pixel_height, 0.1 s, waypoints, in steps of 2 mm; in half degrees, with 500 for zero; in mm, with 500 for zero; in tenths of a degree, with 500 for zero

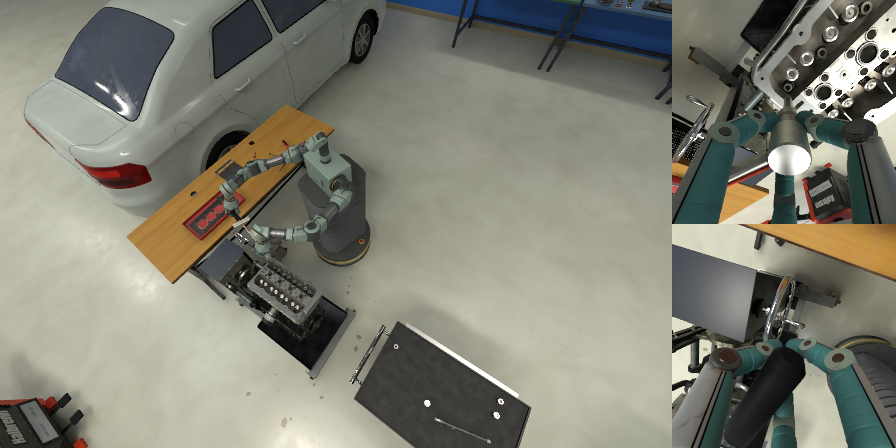R -808 1518 970, -20 97 -15, 74 25 63, 4, tips 0 -10 146, 9 5 147, -9 5 147. L -540 1495 658, -10 98 -14, 62 -5 -78, 15, tips 0 21 146, 12 -5 145, -12 -6 145. Base. Camera 2515, -7 87 49, 100 9 0

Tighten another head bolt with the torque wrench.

R233213499500500500497t500502498i500500499m501497499 L266254510500501500511t500465477i469526467m527520477 B501495500
